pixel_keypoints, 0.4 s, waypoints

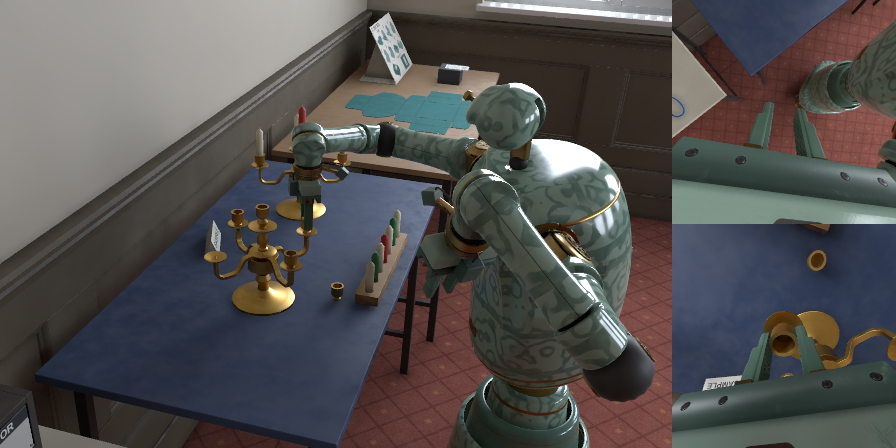R -73 -6 1799, -4 90 44, 21 44 -87, 30. L 164 99 1159, -20 62 76, 92 -16 37, 26. Base. Camera 985, 3 -89 -45

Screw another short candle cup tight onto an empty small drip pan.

R471429501469487504473503497 L626523500 B500500500
